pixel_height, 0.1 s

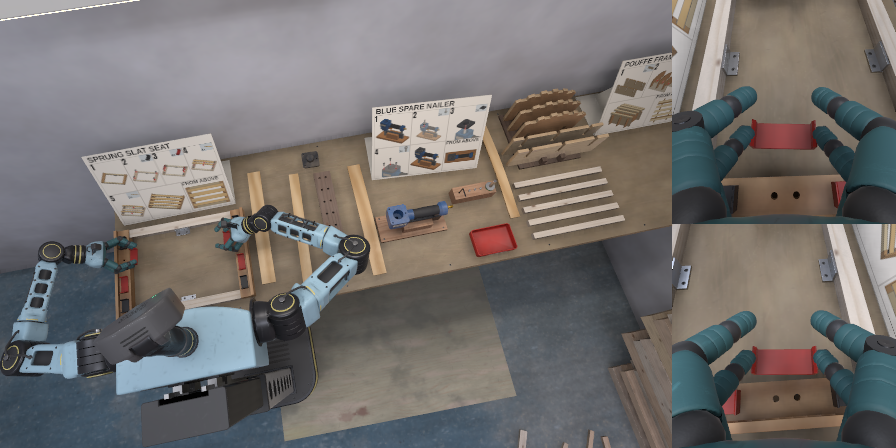R -385 1300 387, -78 62 -11, -15 -1 99, 41, tips 19 -29 131, 19 28 131, -19 34 132, -19 -33 132. L -688 1297 324, 80 59 14, 17 0 -99, 41, tips 19 29 131, 19 -29 131, -19 -34 132, -19 33 131. Base. Camera 1400, 1 95 32, 100 -1 0

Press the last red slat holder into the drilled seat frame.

R224237089500493500499t500500500i500500500m500458483r500543483 L124257090500496500499t500500500i500500499m500542483r500457483 B500500500
